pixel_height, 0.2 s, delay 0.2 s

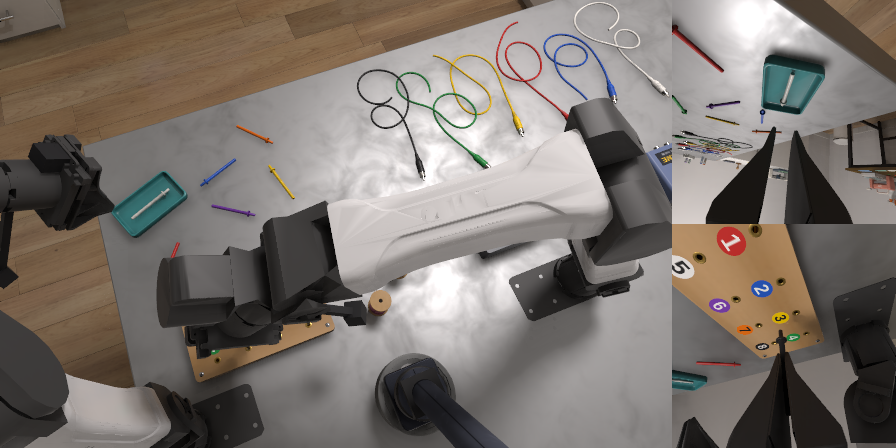R -105 587 89, -49 87 -9, 18 0 -98, 4. L -319 583 255, 46 77 44, -70 0 72, 15. Camera 667, 1 93 36, 100 -1 0

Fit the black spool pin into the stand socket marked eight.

R200323069501504500496 L101204084500500500499
